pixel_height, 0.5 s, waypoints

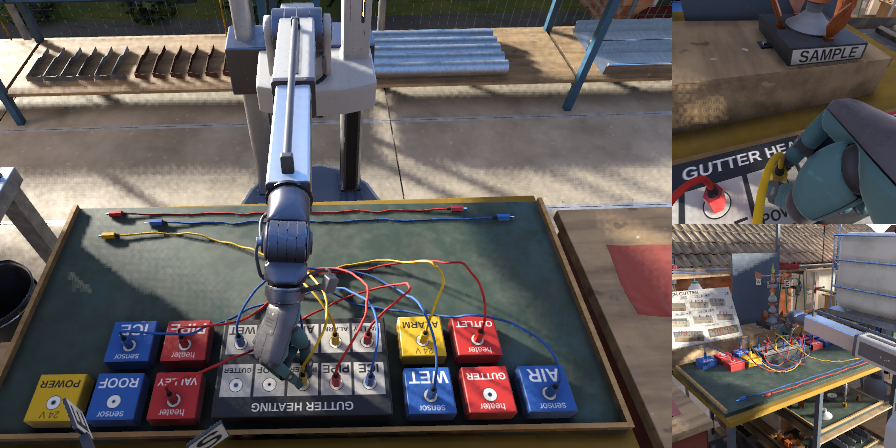R -59 773 315, 41 87 -27, -63 5 -78, 0, tips 15 39 123, 16 61 122, 7 33 70, -8 29 64, -17 31 57. Base. Camera 849, 0 77 64, 100 0 0

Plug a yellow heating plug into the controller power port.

R303378063497529504501t506539476i507462481m500500500r500501499l501500500 B500500500
